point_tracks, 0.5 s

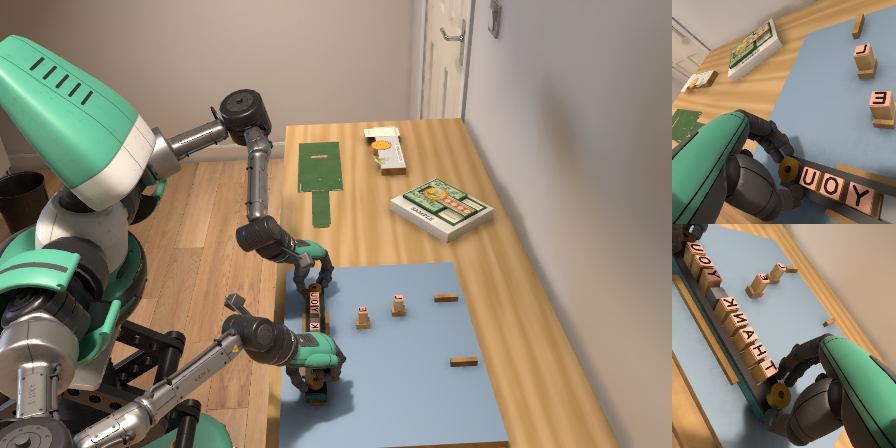R -36 272 1089, 7 80 59, 84 -37 39, 33, tips 15 23 124, 24 71 125, 6 71 125, -10 40 66, -21 39 59. L -46 131 1296, 7 81 59, -68 47 -56, 32, tips 15 -23 124, 24 -71 125, 7 -71 125, -10 -40 66, -22 -39 60. Base. Camera 899, -3 -82 -56
0: (307.6, 330.0, 1.018)
1: (301.3, 385.1, 1.078)
2: (327.3, 371.0, 1.099)
3: (0.015, 0.023, 0.124)
4: (0.024, 0.071, 0.125)
5: (0.006, 0.071, 0.125)
6: (-0.010, 0.040, 0.066)
7: (-0.021, 0.039, 0.059)
10: (307.2, 240.3, 1.225)
11: (304.1, 292.4, 1.281)
12: (321.6, 279.2, 1.310)
13: (0.015, -0.023, 0.124)
14: (0.024, -0.071, 0.125)
15: (0.007, -0.071, 0.125)
16: (-0.010, -0.040, 0.066)
17: (-0.022, -0.039, 0.060)
base: (0.000, 0.000, 0.000)

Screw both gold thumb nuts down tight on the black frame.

0: (307.7, 330.0, 1.018)
1: (304.5, 383.4, 1.080)
2: (324.3, 372.6, 1.096)
3: (0.015, 0.026, 0.124)
4: (0.024, 0.061, 0.125)
5: (0.006, 0.064, 0.125)
7: (-0.021, 0.039, 0.058)
10: (307.4, 240.5, 1.225)
11: (308.6, 289.4, 1.288)
12: (317.6, 282.5, 1.304)
13: (0.015, -0.026, 0.124)
14: (0.024, -0.064, 0.126)
15: (0.007, -0.064, 0.126)
